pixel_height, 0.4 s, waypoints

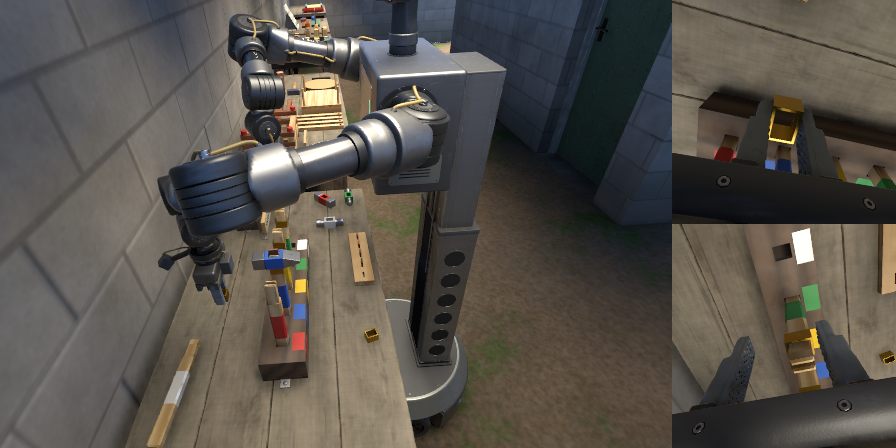R -193 530 846, 0 100 0, 100 0 5, 56. L -303 628 587, -1 100 1, -8 -1 100, 22. Base. Camera 818, -3 59 80, 100 5 0

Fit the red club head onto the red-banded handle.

R284187234500498500500 L251275294500503499479 B500500500
